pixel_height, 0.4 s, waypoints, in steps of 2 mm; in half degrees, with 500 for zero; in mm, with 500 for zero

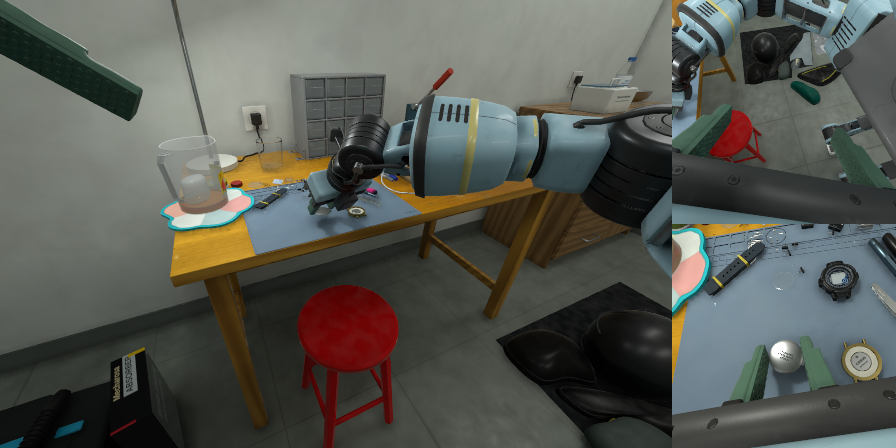R -30 270 513, -35 75 55, 84 0 54, 36. L -124 31 111, 78 60 18, 4 23 -97, 110. Camera 1047, 0 52 85, 100 0 0

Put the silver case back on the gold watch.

R334203390500534499465 L033145508
